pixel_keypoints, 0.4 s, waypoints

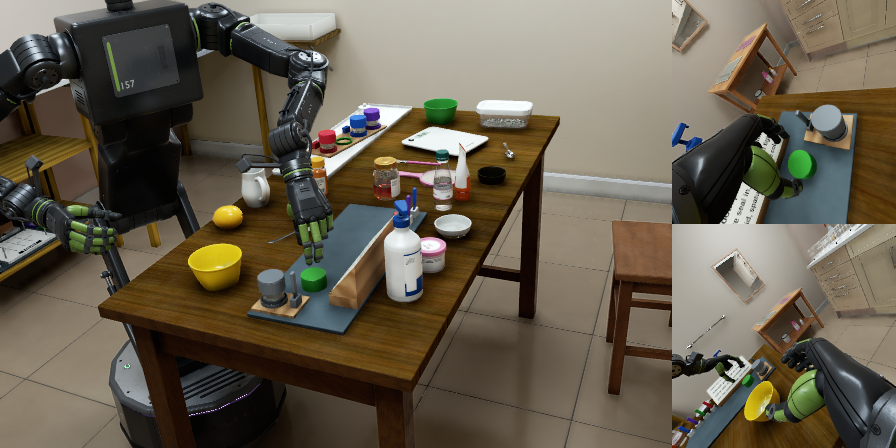R -461 2 1425, 97 8 21, 16 43 -89, 66, tips 15 6 125, 21 87 125, 4 87 125, -12 87 122, -28 88 109. L -59 49 1397, 8 88 46, -34 -41 85, 66, tips 15 -6 124, 23 -88 126, 6 -87 125, -10 -40 66, -21 -39 60. Base. Camera 1514, -9 -89 -45

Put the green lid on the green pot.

R216493500280486502274515498t500500500i500500501m500500500r500500500l500501500 L467474510467538511480568508t500500500i500500500m500500500r500500499l500500500 B500500500
